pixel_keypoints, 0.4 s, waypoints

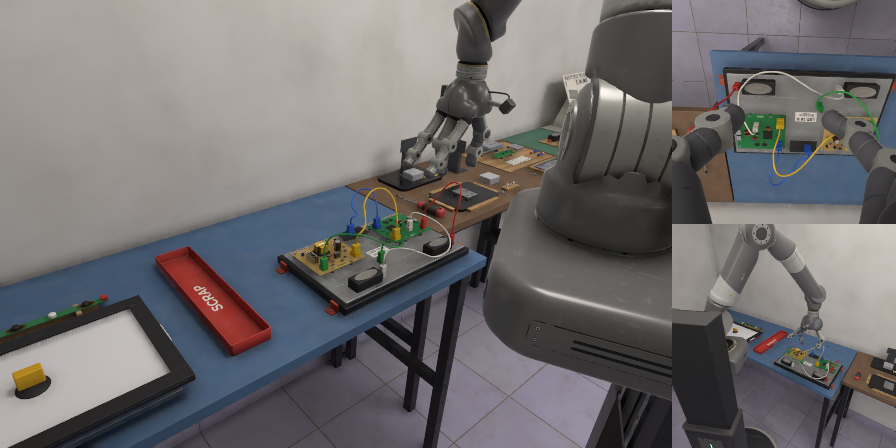R 262 -134 1009, -3 89 46, -79 27 -56, 72, tips 0 -49 176, 30 125 157, 0 46 178, -30 125 157. Base. Camera 1447, 3 -89 -46

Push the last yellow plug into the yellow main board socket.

done
